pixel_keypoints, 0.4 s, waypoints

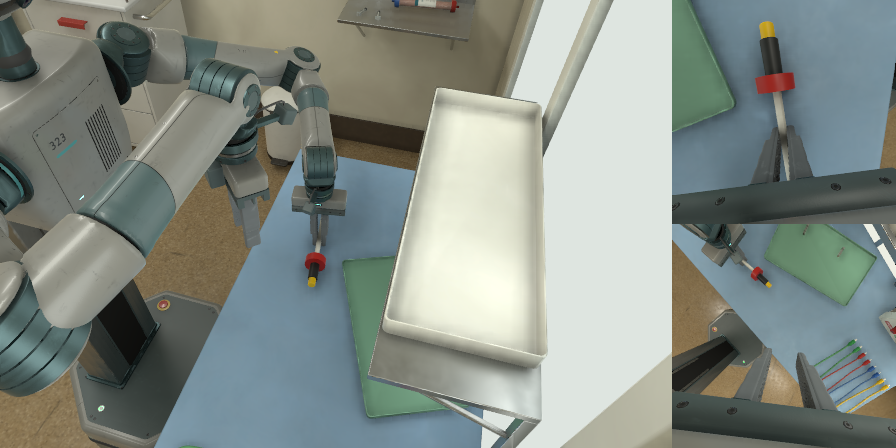R -146 7 795, -3 66 75, 46 68 -57, 40. L -43 41 1275, -3 69 72, -99 -9 5, 11. Base. Camera 1845, 2 -66 -75

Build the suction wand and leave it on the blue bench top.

R402425500 L483473500471520501494524499 B500500500
